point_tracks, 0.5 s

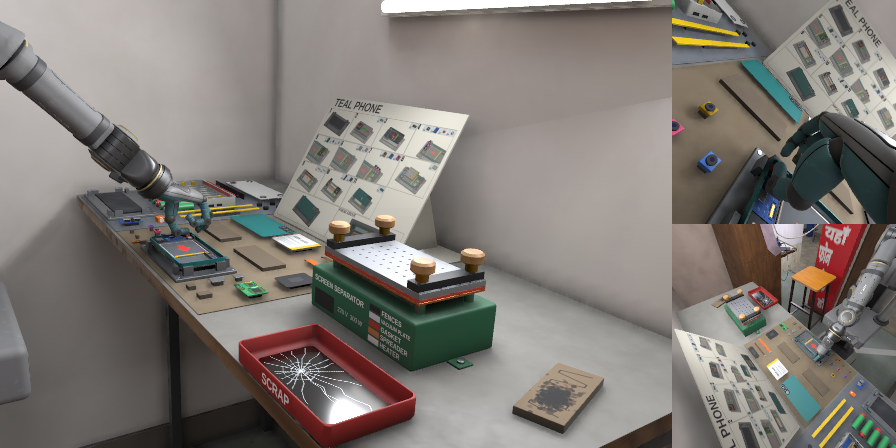R -262 21 1135, 9 93 35, 84 -26 48, 3, tips 14 28 89, 15 52 92, 6 36 62. Base. Camera 353, 4 -96 -26
0: (180.7, 171.4, 1.093)
1: (186.2, 236.0, 1.129)
2: (198.2, 232.6, 1.140)
3: (0.014, 0.028, 0.089)
4: (0.015, 0.052, 0.092)
5: (0.006, 0.036, 0.062)
base: (0.000, 0.000, 0.000)

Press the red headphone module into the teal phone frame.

0: (180.0, 176.8, 1.095)
1: (184.5, 241.4, 1.131)
2: (198.2, 237.5, 1.143)
3: (0.015, 0.026, 0.092)
4: (0.015, 0.052, 0.091)
5: (0.006, 0.037, 0.061)
